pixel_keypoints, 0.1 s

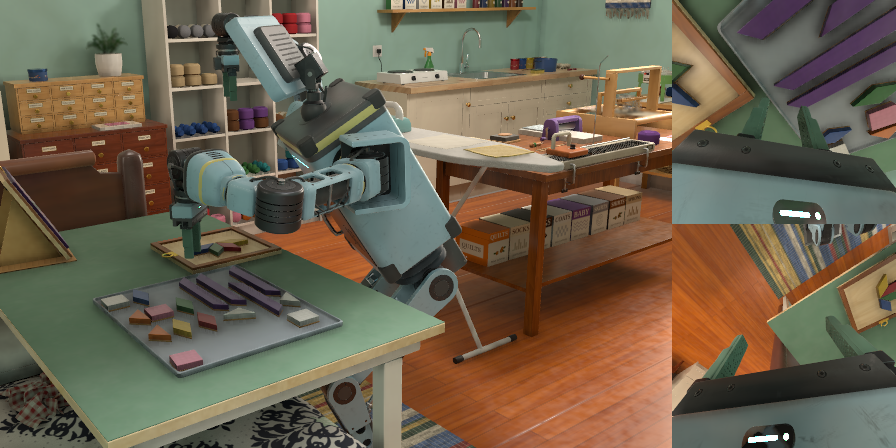R -325 -397 2277, 1 96 28, 29 27 -92, 110. L -339 61 1754, 1 96 28, -15 28 -95, 41. Base. Camera 1455, -1 -96 -28

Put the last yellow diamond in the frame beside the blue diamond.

R392247500391303500398310500 L351476463346557464361545463 B500500500
